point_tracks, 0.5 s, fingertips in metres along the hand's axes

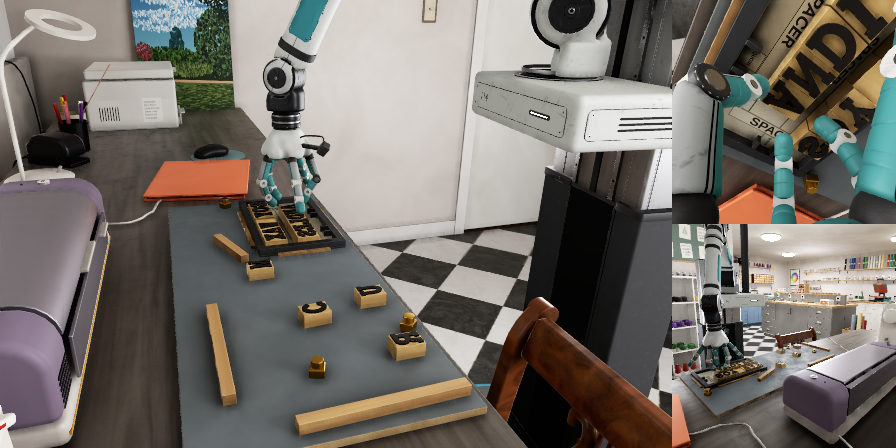R -103 -59 1153, 0 94 34, -100 0 0, 50, tips 0 -32 147, 106 -34 135, 21 30 147, -18 25 146, -105 -35 136. Base. Camera 436, 1 -93 -37
0: (285.7, 140.7, 1.112)
1: (303.6, 195.9, 1.153)
2: (271.0, 195.8, 1.154)
3 thumb: (0.000, -0.032, 0.147)
4 index: (0.106, -0.034, 0.135)
5 middle: (0.021, 0.030, 0.147)
6 ring: (-0.018, 0.025, 0.146)
7 little: (-0.105, -0.035, 0.136)
base: (0.000, 0.000, 0.000)

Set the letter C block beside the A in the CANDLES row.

0: (290.4, 143.3, 1.014)
1: (309.8, 202.6, 1.061)
2: (274.2, 204.3, 1.050)
3 thumb: (0.000, -0.033, 0.147)
4 index: (0.113, -0.036, 0.130)
5 middle: (0.020, 0.027, 0.147)
6 ring: (-0.019, 0.026, 0.146)
7 little: (-0.111, -0.036, 0.130)
